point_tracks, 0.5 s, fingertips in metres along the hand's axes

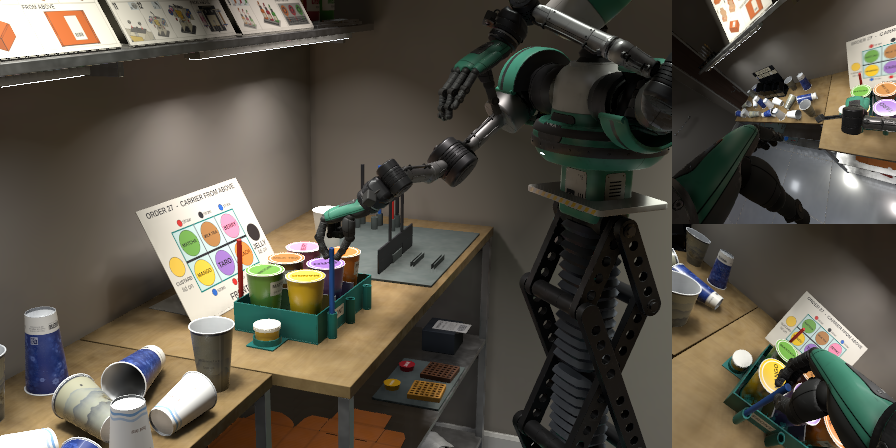R -6 66 1882, -13 94 31, -93 -23 29, 8, tips 15 37 123, 24 60 124, 6 61 125, -10 40 63, -21 39 56. L 258 -217 1650, 1 96 26, 94 -10 34, 96, tips 15 12 123, 21 -106 124, 4 -106 125, -13 -107 122, -28 -104 102. Base. Camera 754, -1 -97 -26
0: (339.9, 201.1, 1.845)
1: (338.3, 254.6, 1.878)
2: (326.6, 251.6, 1.886)
3 thumb: (0.015, 0.037, 0.123)
4 index: (0.024, 0.060, 0.124)
5 middle: (0.006, 0.061, 0.125)
6 ring: (-0.010, 0.040, 0.063)
7 little: (-0.021, 0.039, 0.056)
10: (471.2, 46.4, 1.619)
11: (495.4, 108.4, 1.670)
12: (442.1, 111.7, 1.630)
13 thumb: (0.015, 0.012, 0.123)
14 index: (0.021, -0.106, 0.124)
15 middle: (0.004, -0.106, 0.125)
16 ring: (-0.013, -0.107, 0.122)
17 little: (-0.028, -0.104, 0.102)
base: (0.000, 0.000, 0.000)

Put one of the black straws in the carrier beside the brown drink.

0: (336.8, 171.6, 1.853)
1: (339.9, 226.4, 1.884)
2: (320.0, 221.5, 1.898)
3 thumb: (0.015, 0.026, 0.124)
4 index: (0.024, 0.069, 0.125)
5 middle: (0.006, 0.068, 0.125)
6 ring: (-0.010, 0.040, 0.065)
7 little: (-0.021, 0.039, 0.058)
10: (471.2, 46.4, 1.619)
11: (495.4, 108.4, 1.670)
12: (442.1, 111.7, 1.631)
